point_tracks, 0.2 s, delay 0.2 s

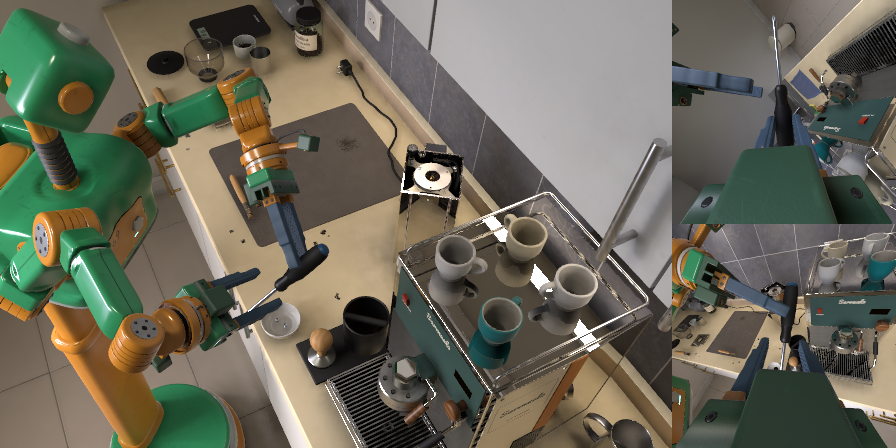R -106 95 968, 55 -19 81, 60 77 -23, 44. L -55 52 994, 33 94 -10, 40 -4 92, 24. Camera 1262, 0 -63 -78
0: (201.7, 314.3, 0.870)
1: (248.3, 271.8, 0.975)
2: (273.9, 307.0, 0.961)
10: (271.8, 182.5, 1.006)
11: (304.1, 257.2, 1.014)
12: (290.8, 259.8, 0.974)

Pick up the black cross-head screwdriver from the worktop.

0: (203.0, 313.4, 0.874)
1: (249.3, 271.1, 0.979)
2: (274.8, 306.2, 0.964)
10: (272.4, 181.9, 1.007)
11: (301.2, 257.1, 1.004)
12: (295.1, 258.3, 0.986)
